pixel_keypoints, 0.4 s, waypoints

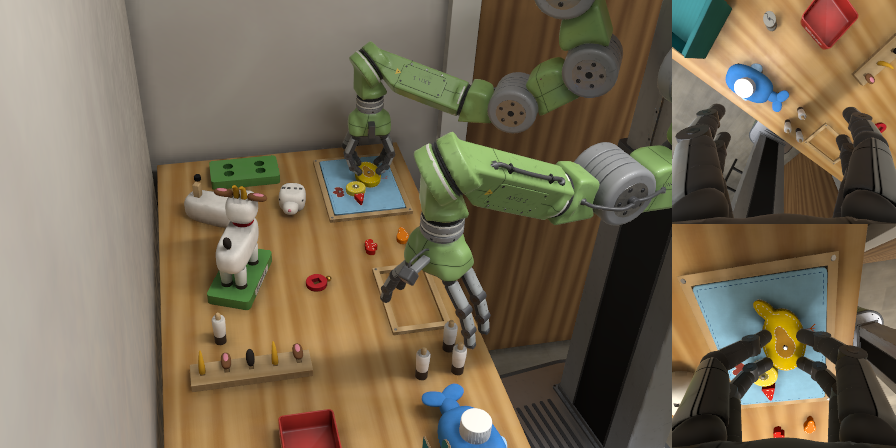R 73 -133 1906, 0 79 62, 100 -4 6, 27, tips 18 -21 147, 18 22 146, -18 23 146, -18 -22 146. L 144 127 1240, 0 79 62, -77 -39 50, 126, tips 18 74 147, 18 -74 147, -18 -74 147, -18 74 147. Base. Camera 1115, 0 -79 -62

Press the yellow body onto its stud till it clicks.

R532349503520417503542416503t500499500i500501500m500499500r500499500 B500500500
